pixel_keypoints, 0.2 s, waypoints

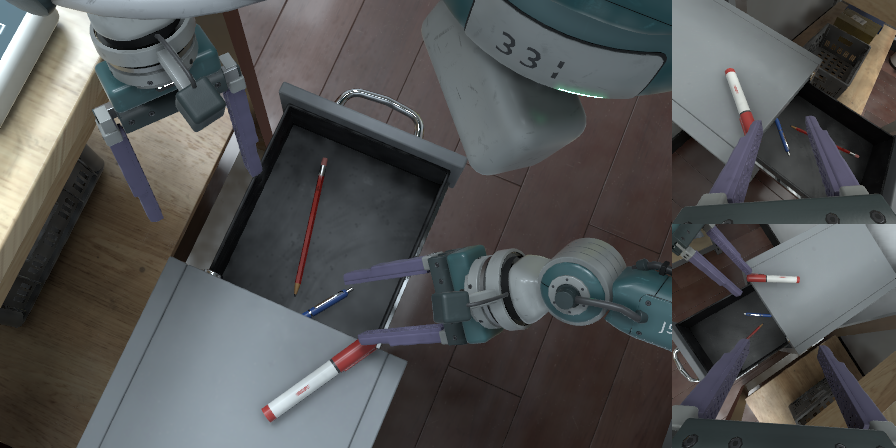R -112 -35 677, 11 60 79, -88 43 -21, 80. L 29 82 802, -75 16 64, -24 -97 -4, 50. Camera 965, -1 -20 -98

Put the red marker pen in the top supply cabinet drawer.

R326277500 L600639495487634492510737479
